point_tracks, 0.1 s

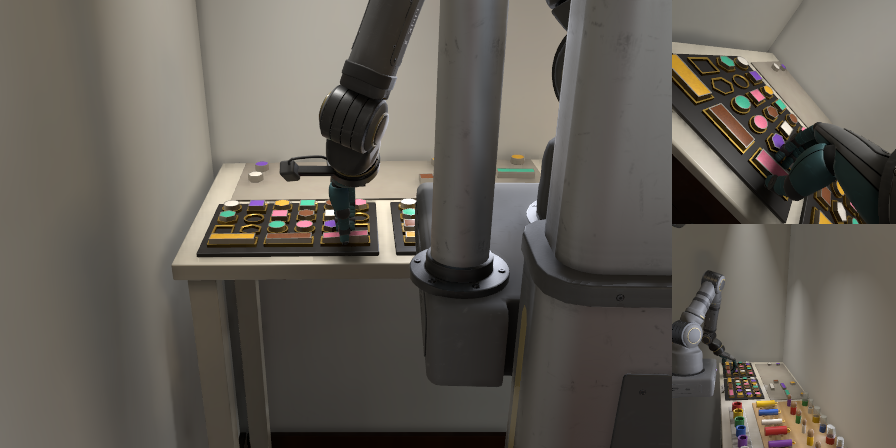R 11 9 947, 2 91 42, 0 -42 91, 19, tips 13 23 104, 18 55 105, 3 55 106. Base. Camera 430, -2 -91 -42
0: (341.6, 145.8, 0.897)
1: (343.5, 235.7, 0.929)
2: (343.1, 223.5, 0.965)
3: (0.013, 0.023, 0.104)
4: (0.018, 0.055, 0.105)
5: (0.003, 0.055, 0.106)
base: (0.000, 0.000, 0.000)

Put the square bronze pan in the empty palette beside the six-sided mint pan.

0: (341.7, 144.1, 0.896)
1: (343.6, 234.5, 0.927)
2: (343.2, 221.8, 0.965)
4: (0.018, 0.056, 0.105)
5: (0.003, 0.057, 0.106)
